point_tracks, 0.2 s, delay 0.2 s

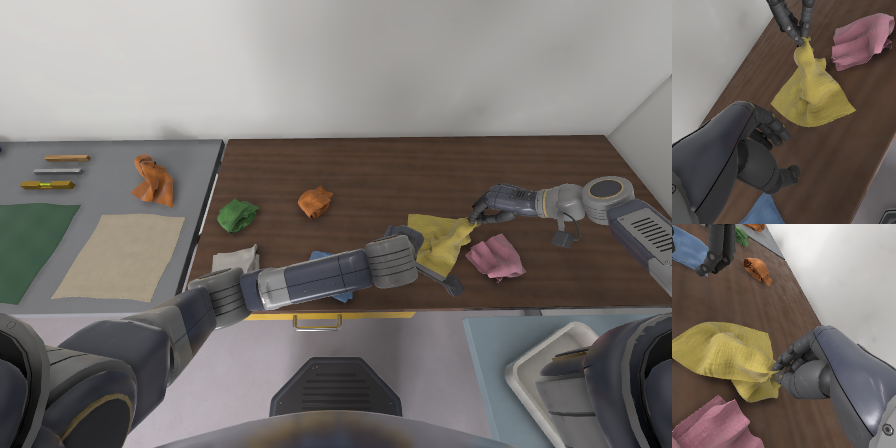R 359 -9 688, -16 43 89, -80 -59 14, 0, tips 15 48 123, 23 58 127, 5 45 122, -13 47 122, -28 49 109. L 154 86 634, 1 53 85, -50 74 -45, 36, tips 15 -22 124, 21 -72 125, 4 -72 125, -12 -73 122, -28 -74 109. Base. Head 0 57. Camera 1470, 0 -54 -84
0: (513.3, 194.3, 0.581)
1: (481.4, 221.6, 0.686)
2: (474.5, 216.9, 0.689)
3: (0.015, 0.048, 0.123)
4: (0.023, 0.058, 0.127)
5: (0.005, 0.045, 0.122)
6: (-0.013, 0.047, 0.122)
7: (-0.028, 0.049, 0.109)
10: (413.7, 234.9, 0.532)
11: (396.7, 270.1, 0.622)
12: (406.1, 250.8, 0.647)
13: (0.015, -0.022, 0.124)
14: (0.021, -0.072, 0.125)
15: (0.004, -0.072, 0.125)
16: (-0.012, -0.073, 0.122)
17: (-0.028, -0.074, 0.109)
base: (0.000, 0.000, 0.000)
head: (-0.001, 1.001)

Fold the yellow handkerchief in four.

0: (511.3, 194.9, 0.589)
1: (480.0, 221.8, 0.695)
2: (473.1, 217.2, 0.697)
3: (0.021, 0.081, 0.101)
4: (0.019, 0.032, 0.115)
5: (0.005, 0.040, 0.120)
10: (419.0, 236.9, 0.537)
11: (401.5, 272.4, 0.624)
12: (409.9, 253.0, 0.651)
17: (-0.028, -0.075, 0.109)
